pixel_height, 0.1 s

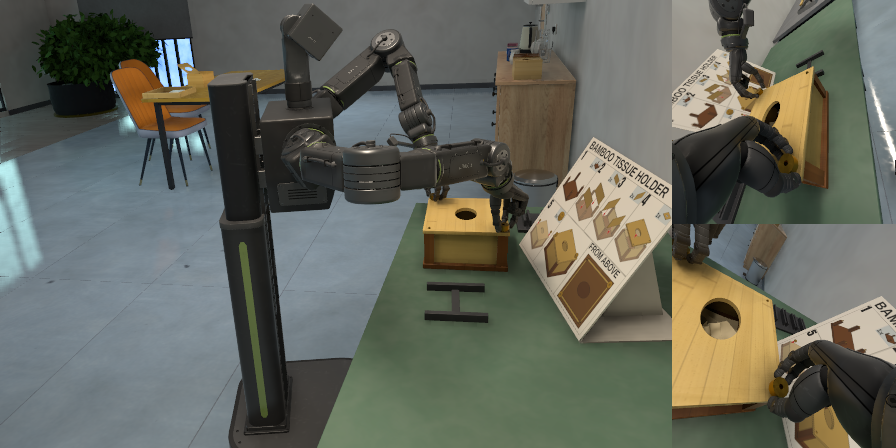R 337 481 1153, 0 100 0, 72 0 69, 23, tips 12 21 104, 22 56 105, 4 57 105, -8 36 47, -18 35 43. L 221 481 1378, -1 100 2, -47 -2 88, 24, tips 13 -21 105, 20 -57 105, 4 -58 105, -9 -36 47, -18 -35 43. Base. Camera 592, -2 37 93, 100 6 0

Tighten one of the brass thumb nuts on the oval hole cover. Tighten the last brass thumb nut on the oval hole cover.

R502224111500452500510t500495500i499507500m501504500r500499504l501498503 L432193111499451499510t500505500i500494500m501495500r500501503l501502503 B500500500
